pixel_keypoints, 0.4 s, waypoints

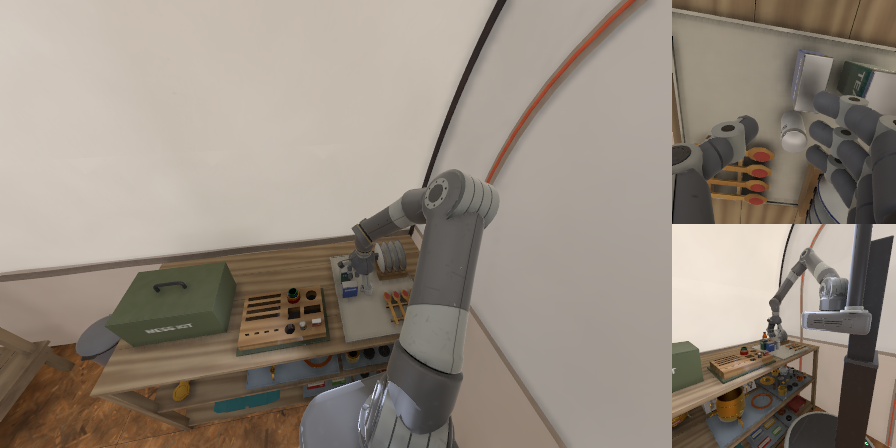R 104 243 967, 0 76 65, -27 -62 74, 49, tips 0 -37 176, 30 35 178, 0 35 178, -30 35 178. Base. Camera 960, 0 -77 -64

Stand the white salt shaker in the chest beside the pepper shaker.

R535553546536590539529569546t500499500i500500500m500500500r500500500 B500500501
